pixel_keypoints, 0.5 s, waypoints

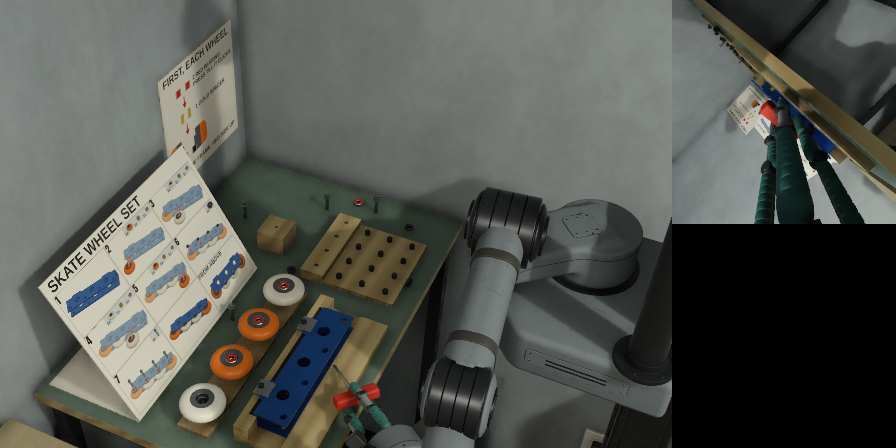R 36 300 1572, -37 -41 83, 8 88 47, 30. Base. Camera 1304, 1 -75 -66

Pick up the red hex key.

R544811512515743516516756507
